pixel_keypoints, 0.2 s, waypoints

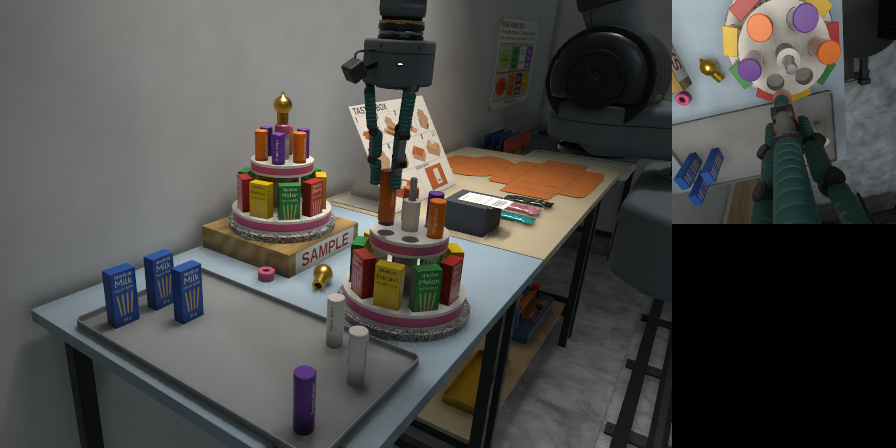R 81 -72 806, -5 93 35, 100 7 -6, 25. Base. Camera 447, 4 -94 -34

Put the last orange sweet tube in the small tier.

R559323522540438523565439522 B500500500
